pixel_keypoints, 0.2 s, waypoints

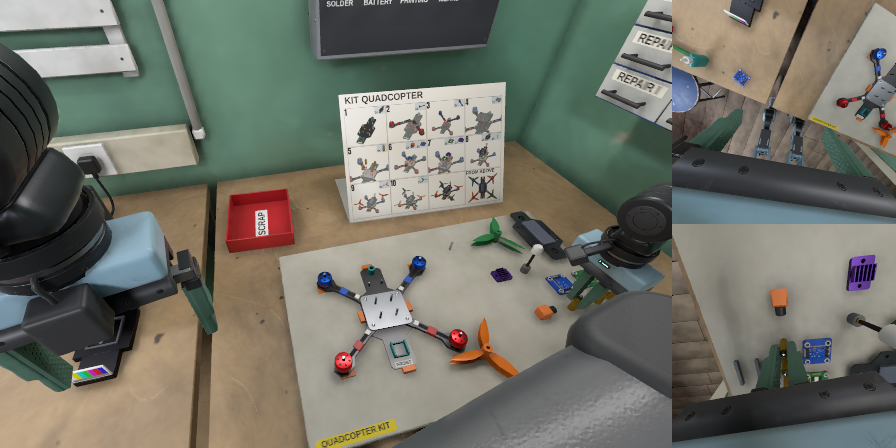R 449 136 589, 0 73 68, -37 -63 68, 11. L -176 107 284, 0 73 68, 91 -29 31, 110. Base. Head -25 43. Camera 1369, 0 -73 -68

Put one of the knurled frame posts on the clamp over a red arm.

R784538486749610494739597483 B500500500
